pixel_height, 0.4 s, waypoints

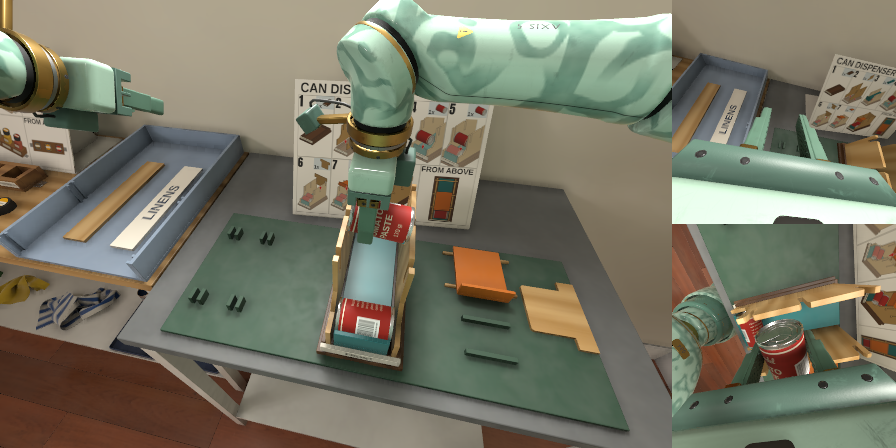R 46 297 291, 0 100 0, 20 0 98, 53. L -276 182 404, 15 57 81, 98 0 -18, 36. Base. Camera 507, 0 73 69, 100 0 0

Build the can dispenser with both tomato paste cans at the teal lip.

R364249139501501500490 L139104325
